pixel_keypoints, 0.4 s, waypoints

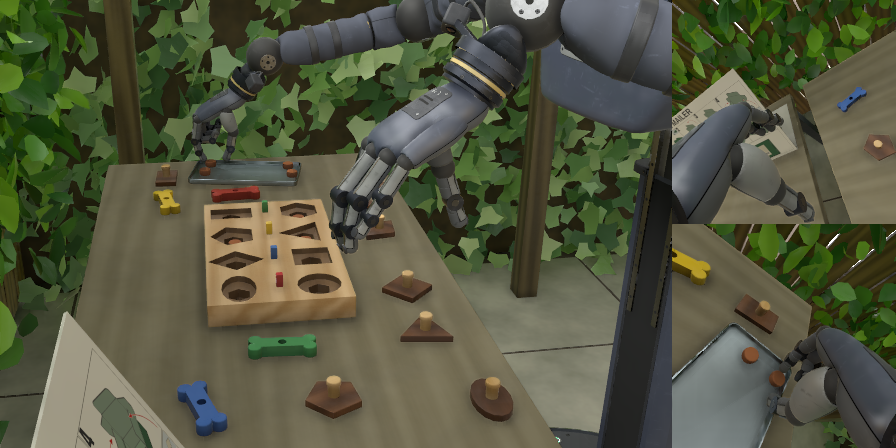R -242 -137 1717, -1 92 40, -100 2 -6, 17, tips 15 24 124, 15 69 126, 7 43 74, -9 40 66, -21 39 60. L 61 -1 804, -1 91 40, 95 -12 29, 96, tips 15 12 123, 21 -106 124, 4 -106 125, -13 -107 122, -28 -104 102. Base. Camera 594, 1 -92 -40

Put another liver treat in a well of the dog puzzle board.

R374308499385396499369396499t500500500i499500500m500500500r500500500l500500500 L569310501620485501505508500 B500500500
